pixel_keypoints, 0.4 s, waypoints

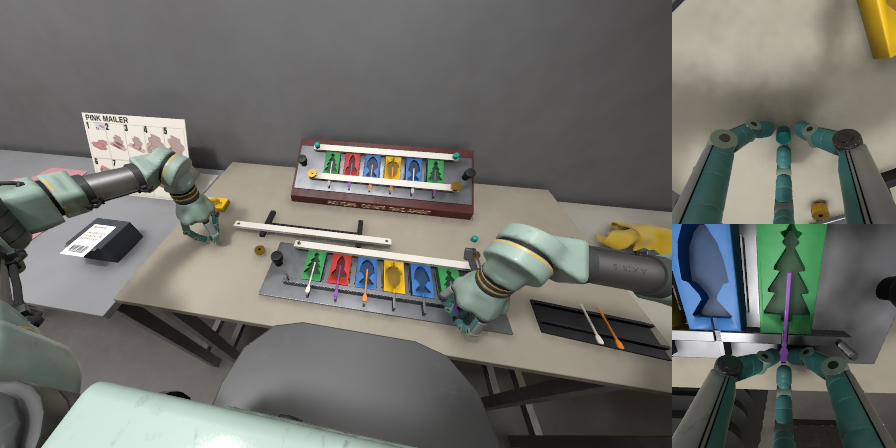R 275 207 504, 0 68 73, 80 44 -41, 10, tips 0 -13 146, 11 6 147, -11 7 144. L -380 35 683, 0 69 73, 16 -72 68, 27, tips 0 21 147, 19 -11 147, -18 -11 146. Base. Camera 540, 0 -68 -73

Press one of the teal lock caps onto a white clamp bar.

R646598500616631496625639504t500503499i497495498m500500500 L357472497380505502370526493t500500500i500500500m500500500 B500500500
